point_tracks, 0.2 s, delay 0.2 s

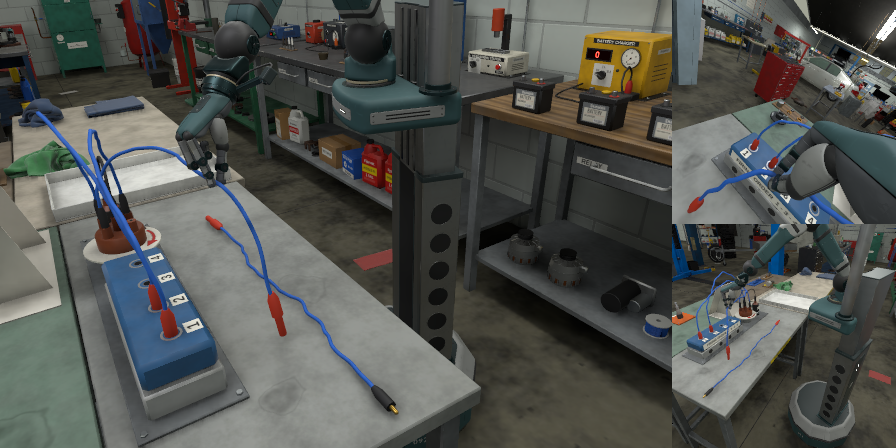R -204 -76 843, 19 95 26, -73 31 -61, 0, tips 15 35 125, 16 53 126, 6 45 63. Base. Camera 1414, -5 -89 -45
0: (193.8, 104.8, 0.812)
1: (217.8, 175.9, 0.849)
2: (207.2, 178.9, 0.837)
3: (0.015, 0.035, 0.125)
4: (0.016, 0.053, 0.126)
5: (0.006, 0.045, 0.063)
base: (0.000, 0.000, 0.000)

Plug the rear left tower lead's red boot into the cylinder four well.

0: (192.3, 113.1, 0.804)
1: (219.3, 184.4, 0.832)
2: (208.1, 187.6, 0.821)
3: (0.017, 0.049, 0.120)
4: (0.018, 0.039, 0.121)
